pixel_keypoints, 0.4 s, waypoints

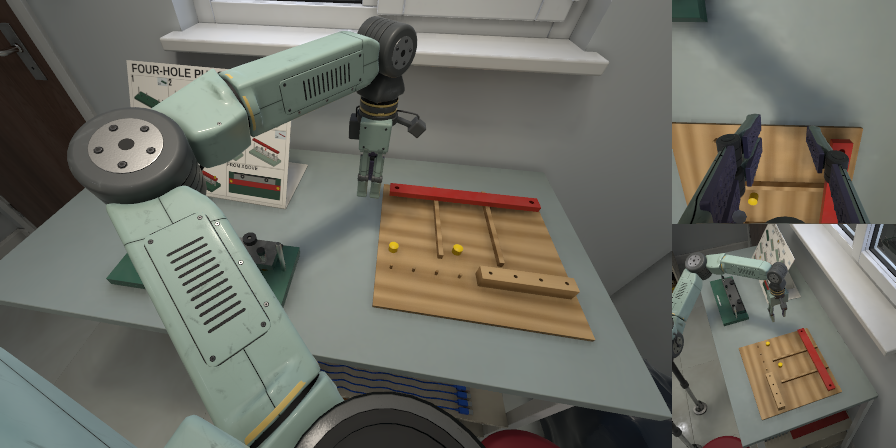R 70 -90 607, -1 70 72, 15 -71 69, 47. Base. Camera 505, 0 -69 -73

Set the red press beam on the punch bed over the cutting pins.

R614344550598436546597408542 B500500500
